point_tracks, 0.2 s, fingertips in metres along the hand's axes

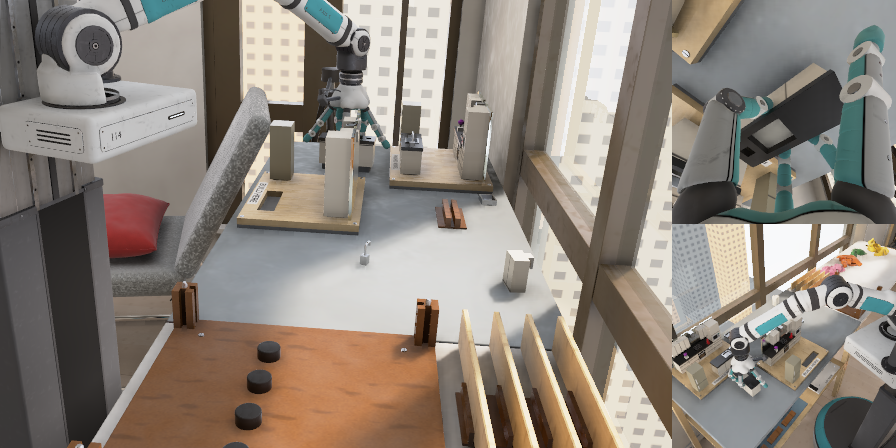R 32 -217 1760, -4 93 37, 16 -36 92, 51, tips 0 -34 146, 104 -34 137, 19 27 146, -19 27 146, -103 -34 137. Base. Camera 518, 4 -93 -37
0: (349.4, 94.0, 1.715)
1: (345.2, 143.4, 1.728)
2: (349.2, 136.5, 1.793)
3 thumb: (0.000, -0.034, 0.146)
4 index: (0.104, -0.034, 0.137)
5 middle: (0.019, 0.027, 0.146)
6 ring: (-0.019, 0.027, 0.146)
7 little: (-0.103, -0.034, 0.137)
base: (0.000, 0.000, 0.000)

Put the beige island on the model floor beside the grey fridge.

0: (349.8, 89.0, 1.710)
1: (346.1, 137.9, 1.729)
2: (349.3, 132.6, 1.781)
3 thumb: (0.000, -0.024, 0.142)
4 index: (0.101, -0.033, 0.139)
5 middle: (0.015, 0.020, 0.143)
6 ring: (-0.015, 0.020, 0.143)
7 little: (-0.100, -0.033, 0.139)
